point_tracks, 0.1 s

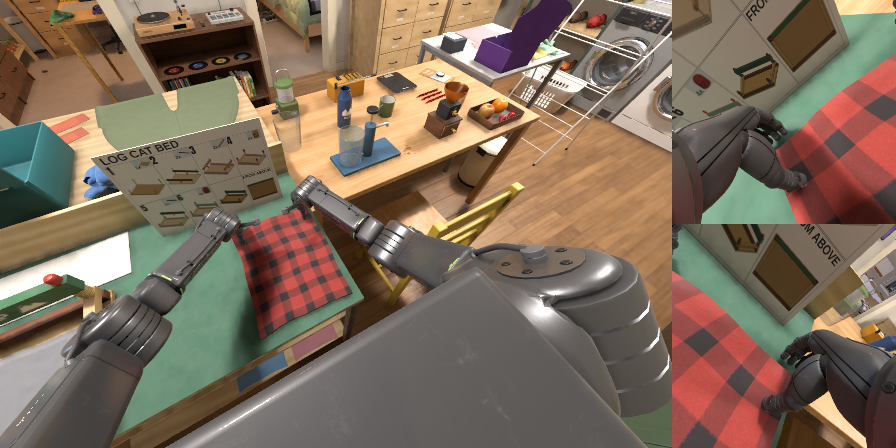R -126 -48 845, 2 59 81, -47 -71 53, 56, tips 12 5 105, 18 74 105, 3 73 105, -11 74 102, -23 76 91. L -315 32 790, 2 59 81, 47 71 -53, 57, tips 13 -4 104, 18 -74 105, 4 -74 105, -10 -75 102, -23 -76 91. Base. Camera 1515, 0 -56 -83
0: (294.0, 185.1, 0.748)
1: (303.7, 217.0, 0.825)
2: (295.3, 202.4, 0.865)
3: (0.012, 0.005, 0.105)
4: (0.018, 0.074, 0.105)
5: (0.003, 0.073, 0.105)
6: (-0.011, 0.074, 0.102)
7: (-0.023, 0.076, 0.091)
10: (225.7, 209.8, 0.693)
11: (242.9, 241.6, 0.770)
12: (236.8, 224.5, 0.811)
13: (0.013, -0.004, 0.104)
14: (0.018, -0.074, 0.105)
15: (0.004, -0.074, 0.105)
16: (-0.010, -0.075, 0.102)
17: (-0.023, -0.076, 0.091)
base: (0.000, 0.000, 0.000)

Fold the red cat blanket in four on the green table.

0: (294.1, 186.4, 0.751)
1: (303.8, 218.0, 0.828)
2: (295.4, 203.4, 0.869)
3: (0.013, 0.005, 0.105)
4: (0.018, 0.075, 0.106)
10: (226.2, 211.0, 0.697)
11: (243.3, 242.5, 0.774)
12: (237.2, 225.4, 0.815)
15: (0.004, -0.075, 0.105)
17: (-0.023, -0.076, 0.092)
